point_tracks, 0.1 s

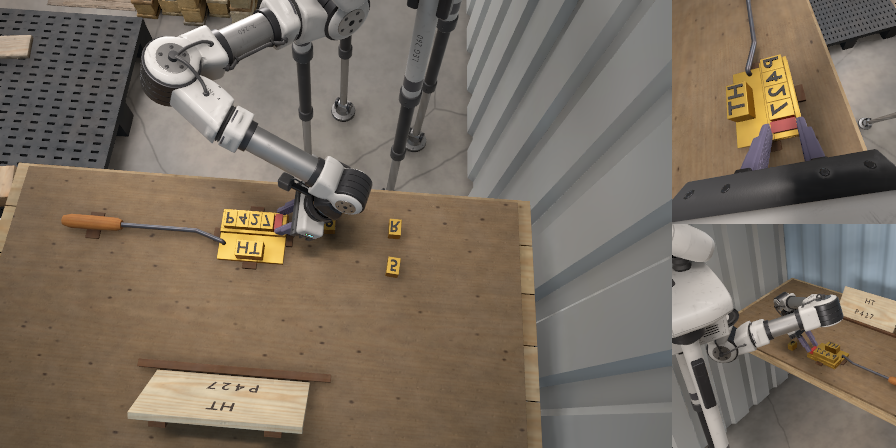R -111 -7 1113, -62 23 75, 9 -93 36, 35. Base. Camera 1878, 0 -35 -94
0: (315.6, 205.3, 1.023)
1: (280.1, 232.1, 1.104)
2: (283.3, 207.8, 1.123)
base: (0.000, 0.000, 0.000)

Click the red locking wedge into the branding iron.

0: (315.0, 206.6, 1.028)
1: (280.6, 230.9, 1.112)
2: (283.2, 211.2, 1.127)
